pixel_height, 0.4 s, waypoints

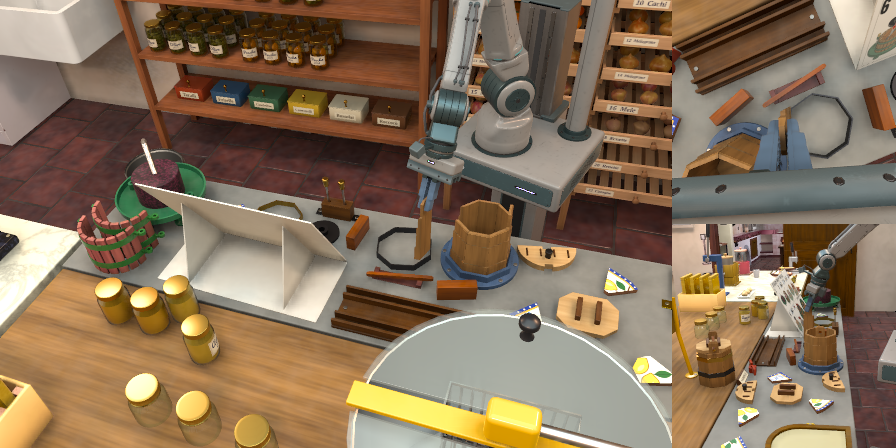R 129 919 1045, -23 93 -27, -78 -1 63, 6. Base. Camera 1127, -5 68 73, 100 8 0

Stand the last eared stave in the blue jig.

R444193202501467499494 B500500500
